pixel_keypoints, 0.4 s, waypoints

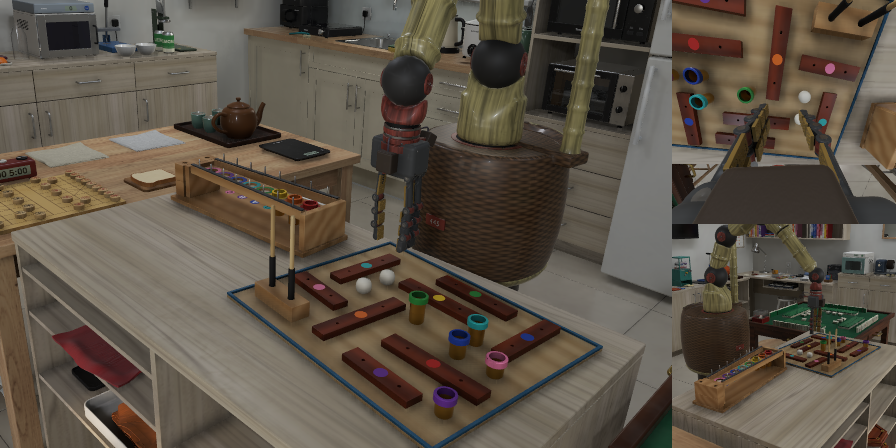R 103 17 1178, -5 92 40, -76 -29 58, 49. Base. Camera 607, 5 -92 -38

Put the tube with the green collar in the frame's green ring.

R590465455599570455566551457 B500500500
